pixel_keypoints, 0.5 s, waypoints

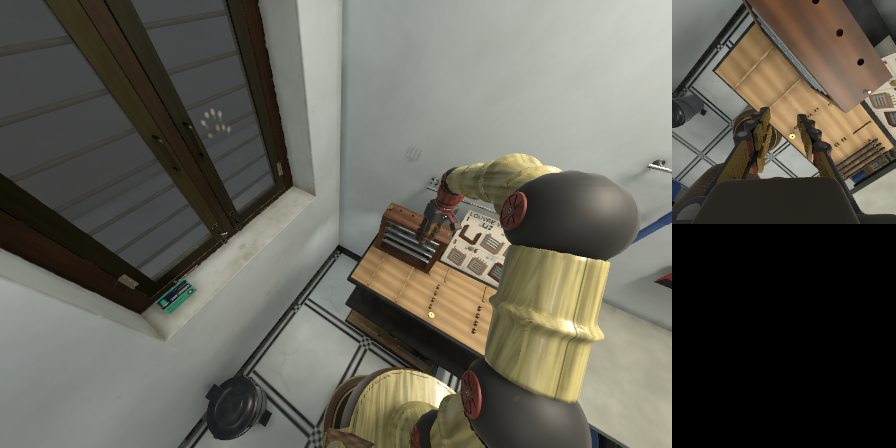R 348 51 862, -1 63 78, 96 -20 17, 38. Base. Camera 1058, 0 -64 -77

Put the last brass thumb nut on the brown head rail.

R631554403611587402620573422 B500500500
